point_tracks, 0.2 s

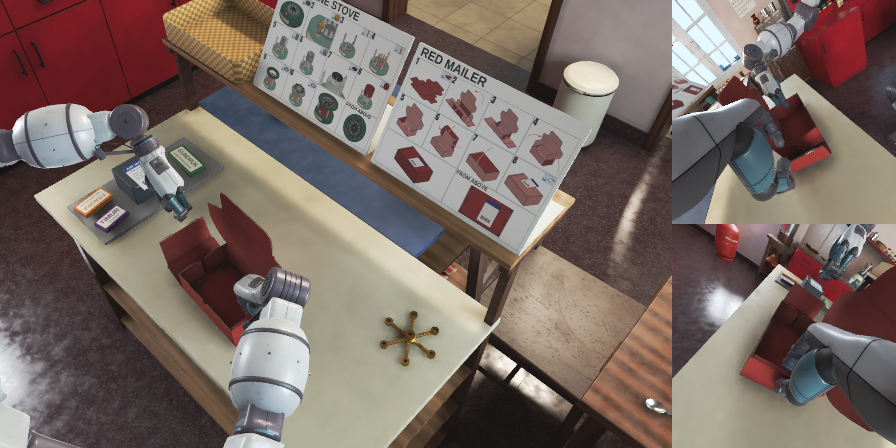R -191 221 1448, 0 65 76, -63 -59 50, 0, tips 25 46 152, 28 70 153, 9 56 79. L -406 -25 1524, 9 71 70, -71 -44 55, 11, tips 24 -36 133, 27 -79 135, 9 -55 91. Base. Camera 1302, 0 -65 -76
0: (249.7, 286.8, 1.356)
1: (257.7, 317.9, 1.443)
2: (253.0, 312.3, 1.453)
3: (0.025, 0.046, 0.152)
4: (0.028, 0.070, 0.153)
5: (0.009, 0.056, 0.079)
10: (160.4, 176.8, 1.440)
11: (171.0, 210.4, 1.532)
12: (177.9, 215.6, 1.515)
13: (0.024, -0.036, 0.133)
14: (0.027, -0.079, 0.135)
15: (0.009, -0.055, 0.091)
base: (0.000, 0.000, 0.000)

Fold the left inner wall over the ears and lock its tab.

0: (249.8, 287.1, 1.357)
1: (257.8, 318.2, 1.444)
2: (253.1, 312.6, 1.454)
3: (0.032, 0.070, 0.142)
4: (0.029, 0.048, 0.143)
10: (150.4, 169.5, 1.475)
11: (161.2, 203.2, 1.566)
12: (167.6, 208.1, 1.549)
13: (0.024, -0.037, 0.133)
14: (0.026, -0.079, 0.135)
15: (0.009, -0.054, 0.092)
